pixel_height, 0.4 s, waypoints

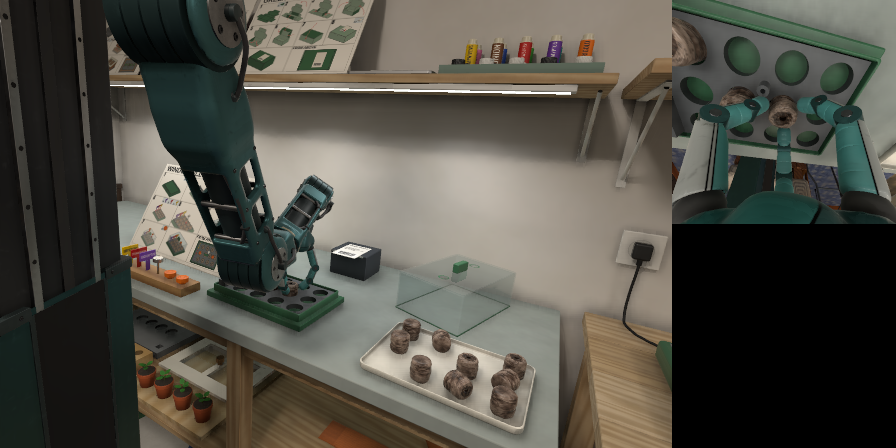R -81 366 860, 0 100 0, 66 0 -75, 39, tips 0 -29 152, 23 13 153, -24 14 153. Base. Camera 421, 2 24 97, 100 -7 0

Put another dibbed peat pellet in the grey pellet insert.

R290277070500500500502t500500500i502501500m499501500 B500500500
